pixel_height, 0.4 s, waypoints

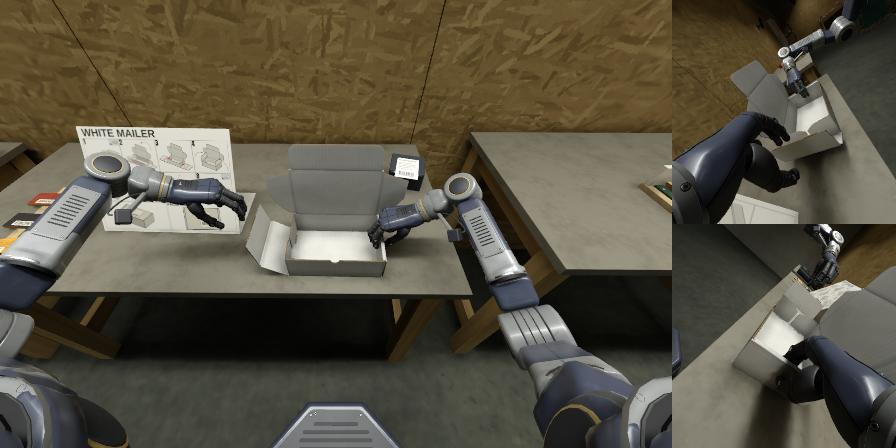R 129 547 419, -21 98 2, -98 -21 2, 4, tips 16 44 122, 22 63 124, 6 63 124, -11 43 57, -22 42 51. L -259 451 421, 36 93 7, -90 37 -22, 44, tips 15 -17 125, 24 -76 126, 6 -77 126, -10 -40 66, -22 -39 60. Base. Head 0 48. Camera 595, 0 74 67, 100 0 0

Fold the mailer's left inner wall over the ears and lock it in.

R382244043498501500496t501521490i499490497m499490495r500499499l500500500 L230227107503524486501t500500500i501499500m500500500r500500499l500499499 B500500500
